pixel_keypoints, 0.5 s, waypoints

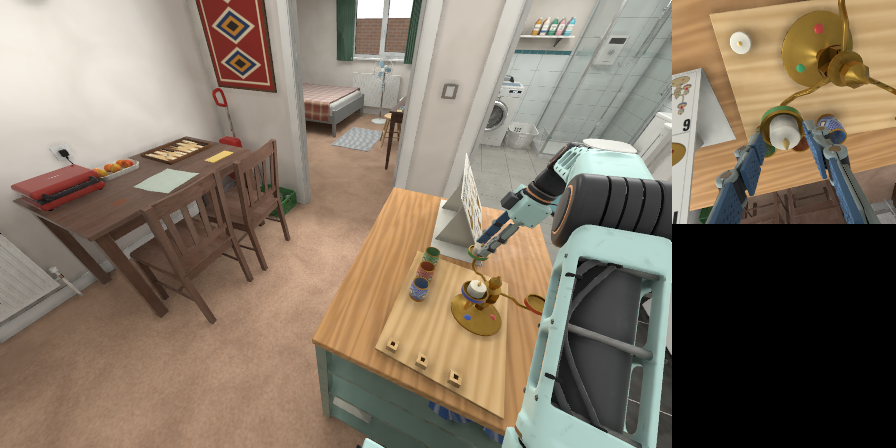R 441 59 717, -28 69 67, -38 56 -74, 49. Base. Camera 1509, 0 -78 -63

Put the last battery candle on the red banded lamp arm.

R692494534669530520672550531 B500500500
